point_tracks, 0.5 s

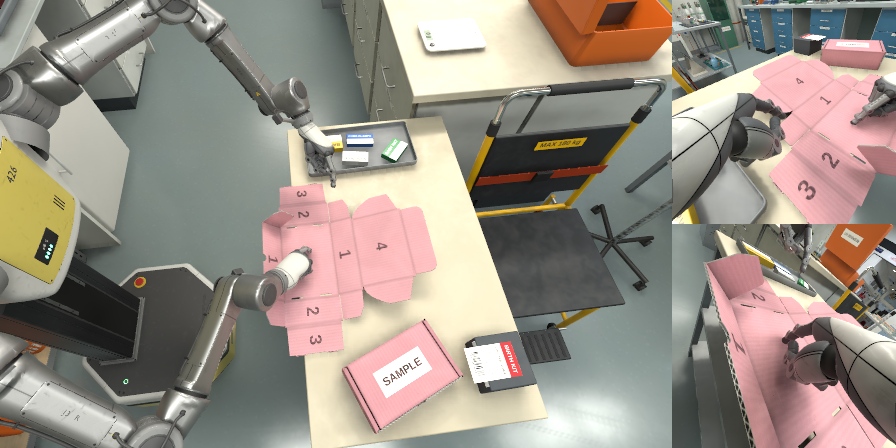R -106 135 1031, 9 36 93, 60 -76 24, 0, tips 27 85 101, 31 118 132, 6 43 70, -10 40 64. L -67 -144 1081, -20 81 55, -93 -33 15, 0, tips 27 -86 102, 31 -119 131, 6 -44 71, -11 -41 63. Base. Camera 1728, 0 -48 -88
0: (288.8, 259.5, 0.919)
1: (295.3, 273.7, 1.028)
2: (299.8, 268.1, 1.033)
3: (0.027, 0.085, 0.101)
4: (0.031, 0.118, 0.132)
5: (0.006, 0.043, 0.070)
6: (-0.010, 0.040, 0.064)
10: (319.3, 136.1, 1.014)
11: (309.2, 173.3, 1.082)
12: (315.5, 175.3, 1.079)
13: (0.027, -0.086, 0.102)
14: (0.031, -0.119, 0.131)
15: (0.006, -0.044, 0.071)
16: (-0.011, -0.041, 0.063)
base: (0.000, 0.000, 0.000)

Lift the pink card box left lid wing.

0: (290.0, 261.1, 0.931)
1: (295.0, 277.1, 1.037)
2: (299.5, 271.6, 1.043)
3: (0.027, 0.085, 0.102)
4: (0.027, 0.090, 0.137)
5: (0.005, 0.043, 0.069)
10: (353.6, 153.2, 1.099)
11: (347.2, 192.3, 1.129)
12: (353.5, 192.5, 1.133)
14: (0.032, -0.119, 0.131)
15: (0.006, -0.043, 0.070)
